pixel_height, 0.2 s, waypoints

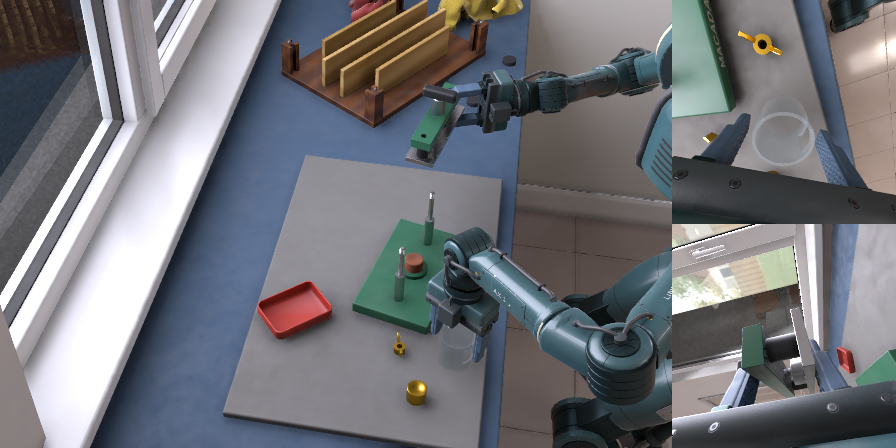R 212 1089 1460, -97 0 -23, 0 100 0, 52. L 211 1245 1034, 1 100 1, 73 0 -68, 76. Base. Camera 1305, 1 69 72, 100 -1 0

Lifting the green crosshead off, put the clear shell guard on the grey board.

R445106220497500502460 L457333074500500501500 B500500500
